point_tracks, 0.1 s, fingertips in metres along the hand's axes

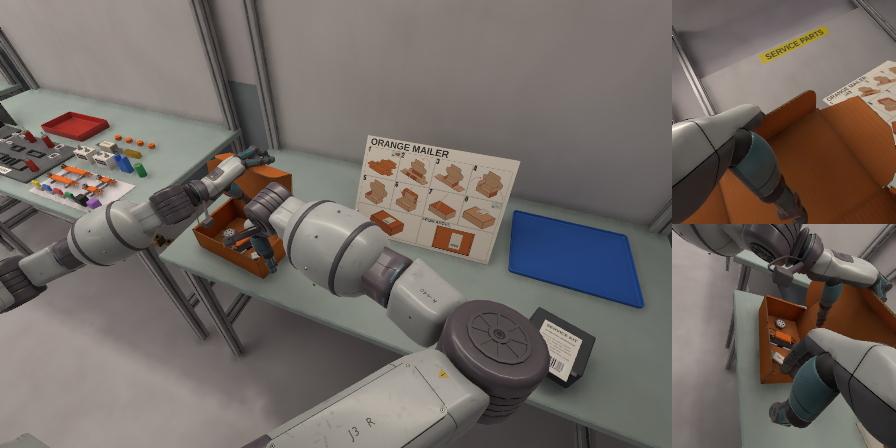R -183 89 865, 9 77 63, -48 -52 71, 56, tips 21 20 153, 29 96 155, 6 96 154. L -228 -129 968, 51 6 86, -41 90 18, 119, tips 21 14 152, 30 -130 154, 5 -130 154. Base. Camera 772, -3 -71 -71
0: (255.1, 221.4, 0.790)
1: (271.0, 265.4, 0.838)
2: (261.4, 248.2, 0.892)
3 thumb: (0.021, 0.020, 0.153)
4 index: (0.029, 0.096, 0.155)
5 middle: (0.006, 0.096, 0.154)
10: (226.0, 171.7, 0.865)
11: (249.8, 200.9, 0.980)
12: (266.8, 157.8, 0.956)
13 thumb: (0.021, 0.014, 0.152)
14 index: (0.030, -0.130, 0.154)
15 middle: (0.005, -0.130, 0.154)
base: (0.000, 0.000, 0.000)

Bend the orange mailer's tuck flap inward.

0: (256.3, 223.2, 0.799)
1: (272.4, 267.3, 0.843)
2: (262.8, 250.1, 0.900)
3 thumb: (0.022, 0.020, 0.153)
4 index: (0.030, 0.101, 0.156)
5 middle: (0.006, 0.097, 0.154)
10: (229.3, 178.1, 0.883)
11: (254.0, 203.9, 1.001)
12: (269.0, 161.2, 0.969)
14 index: (0.030, -0.129, 0.154)
